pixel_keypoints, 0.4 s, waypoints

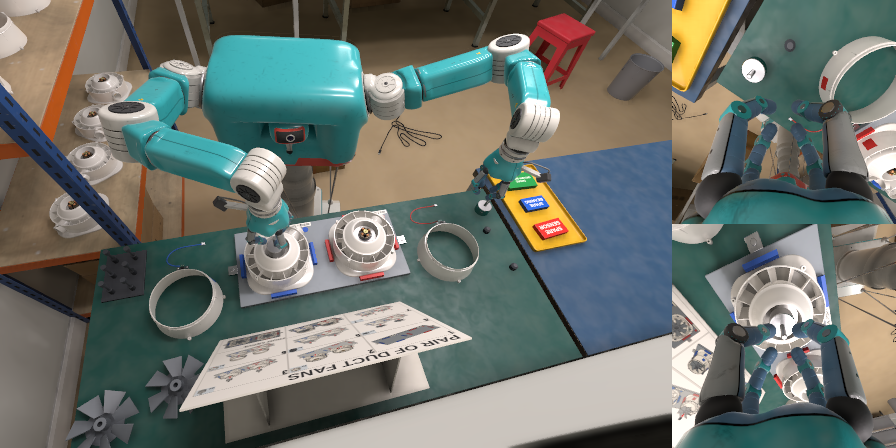R -138 24 711, -7 46 89, 79 -51 33, 28, tips 0 -21 123, 21 0 123, 0 21 123, -20 0 123. L 383 -88 842, -7 55 83, 19 83 -53, 27, tips 0 20 123, 20 0 123, 0 -21 123, -21 0 123. Base. Camera 764, 6 -54 -84

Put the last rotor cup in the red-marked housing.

R391438470392500468415480473t500499500i500500500m500500500r499500500 L682403552664462544654439548t500501500i501500500m500500500r500500500 B500500500
